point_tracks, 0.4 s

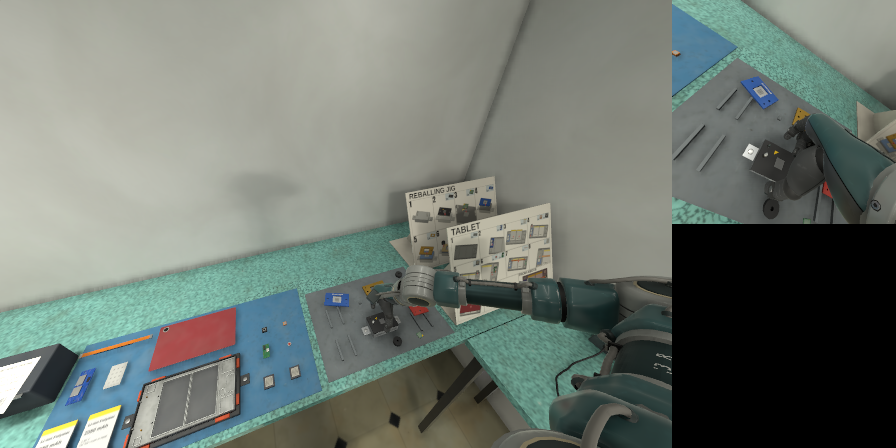R 128 268 655, -6 91 42, -29 -42 86, 49, tips 15 3 124, 15 91 126, 6 44 74, -10 40 66, -21 39 60. Base. Camera 652, 0 -80 -60
0: (385.1, 282.2, 0.604)
1: (384.5, 324.3, 0.625)
2: (373.7, 306.1, 0.684)
3: (0.015, 0.003, 0.124)
4: (0.015, 0.091, 0.126)
5: (0.006, 0.044, 0.074)
6: (-0.010, 0.040, 0.066)
7: (-0.021, 0.039, 0.060)
base: (0.000, 0.000, 0.000)

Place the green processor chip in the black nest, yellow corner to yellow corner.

0: (410.3, 287.5, 0.573)
1: (406.5, 325.4, 0.613)
2: (396.1, 311.9, 0.651)
3: (0.016, 0.019, 0.107)
4: (0.016, 0.077, 0.108)
